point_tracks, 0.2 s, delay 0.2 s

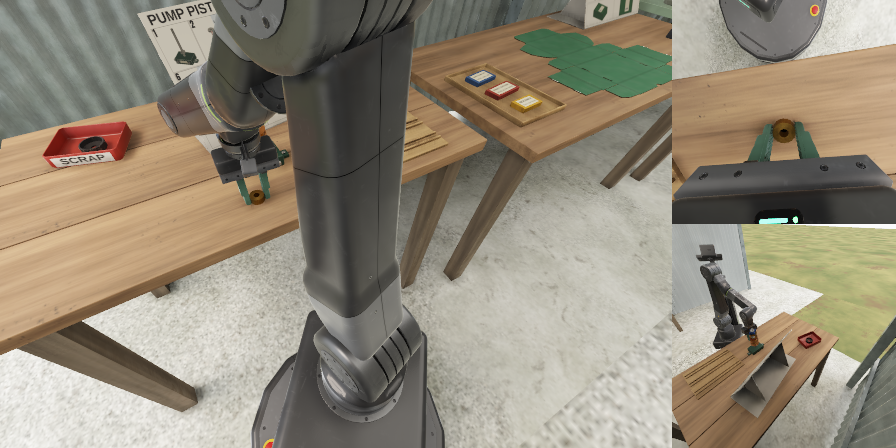R -168 -61 650, 0 63 78, -90 34 -27, 31. Base. Head 11 51. Camera 1303, 0 -63 -78
0: (242.2, 147.6, 0.556)
1: (267.1, 190.3, 0.657)
2: (243.9, 197.9, 0.643)
base: (0.000, 0.000, 0.000)
head: (0.200, 0.891)

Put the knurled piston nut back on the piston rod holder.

0: (232.9, 113.8, 0.505)
1: (253.9, 167.9, 0.602)
2: (243.9, 171.0, 0.596)
